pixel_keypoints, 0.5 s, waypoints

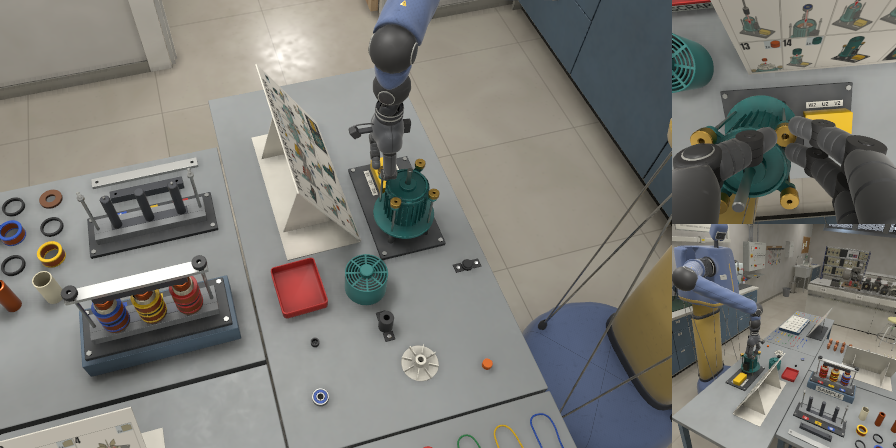R 112 -134 1485, 0 54 84, -14 -83 53, 9, tips 0 -19 176, 15 14 177, -15 12 178. Base. Camera 1357, 0 -56 -83

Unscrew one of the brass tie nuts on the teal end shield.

R551363502551418505543411498t500503499i500496499m500498499 B500500500
